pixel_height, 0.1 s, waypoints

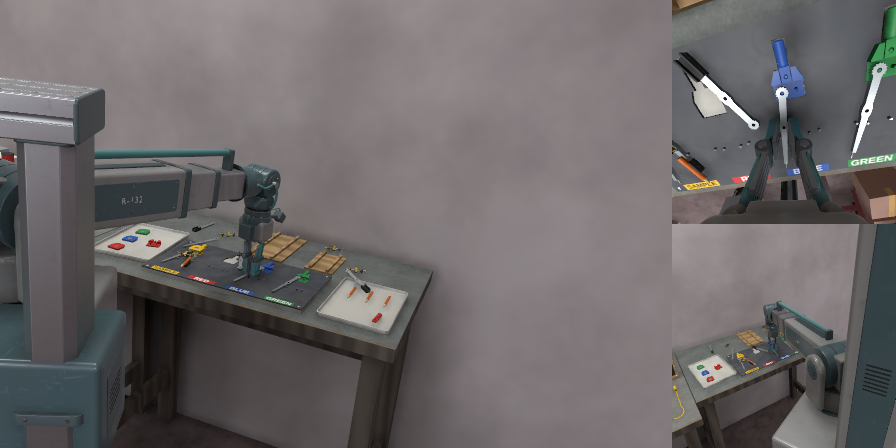R -136 577 1324, -2 100 0, 87 2 -50, 10. Base. Camera 607, 4 31 95, 99 -13 0

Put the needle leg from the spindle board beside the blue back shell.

R250268029500500500508 B500500500
